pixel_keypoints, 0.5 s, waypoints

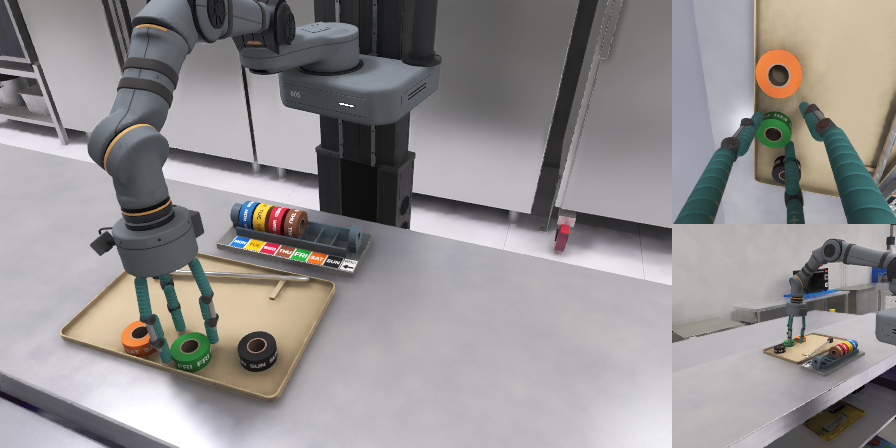R -227 169 756, 10 88 46, -49 -36 79, 65. Base. Camera 592, -3 -82 -57

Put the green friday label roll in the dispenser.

R328533471354659478340616474 B500500500
